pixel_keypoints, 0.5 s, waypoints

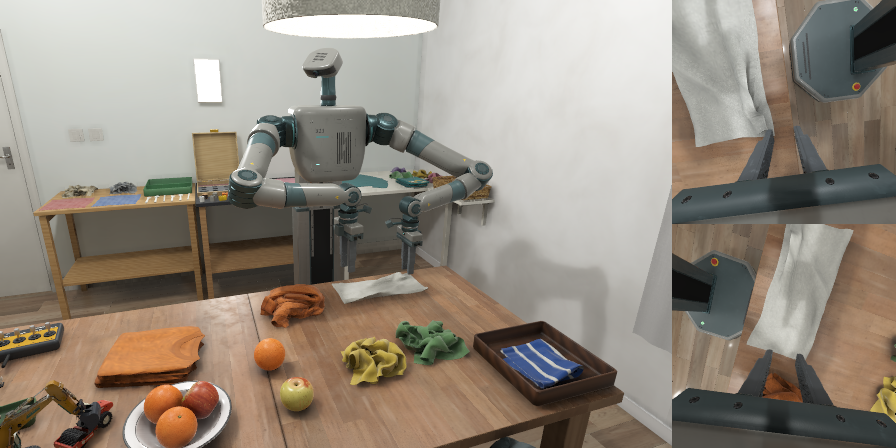R 42 148 1454, 0 95 31, 46 27 -85, 43. L 288 179 1656, 1 95 31, -31 -29 90, 38. Base. Camera 712, 0 -95 -32

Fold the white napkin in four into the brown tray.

R503506489497549491509560489 L574497464567537467579545465 B500500500
